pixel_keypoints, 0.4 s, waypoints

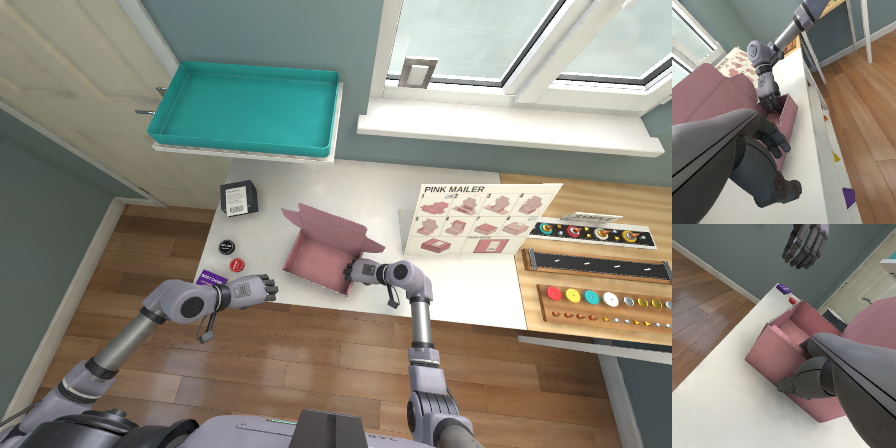R 76 197 827, -10 34 94, -96 -27 0, 4, tips 15 54 122, 23 73 125, 5 72 124, -13 70 121, -33 70 110. L -221 224 690, 0 36 93, -95 28 -11, 40, tips 15 -19 125, 23 -75 126, 5 -74 125, -13 -74 121, -34 -75 109. Base. Head 7 69. Camera 1644, 0 -36 -93

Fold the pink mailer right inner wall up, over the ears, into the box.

R527570505521578505518576505t504523488i499484496m500494499r499496499l500500500 L411607501414616500437606501t500501500i500500500m500499500r500500500l500500500 B500500500
